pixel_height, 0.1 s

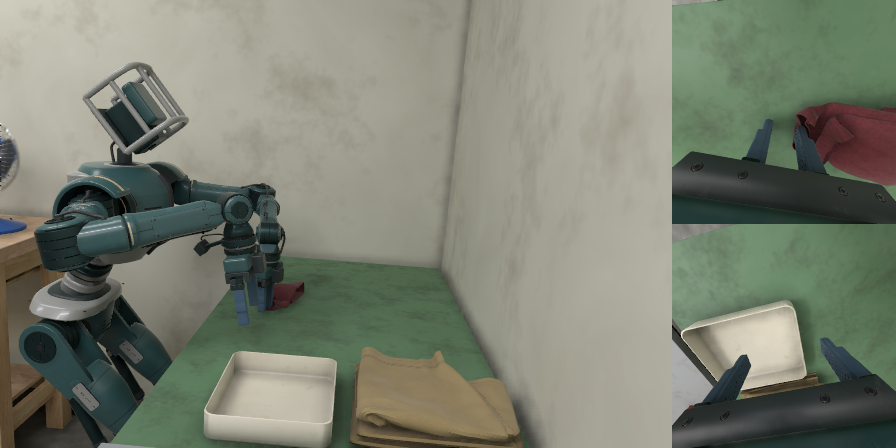R -150 393 1029, 18 98 0, 4 -1 100, 97. L -163 530 1423, -1 100 0, 34 0 94, 31. Base. Camera 551, 1 20 98, 100 -7 0

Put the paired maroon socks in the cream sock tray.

L263306021500500500500 B500500500
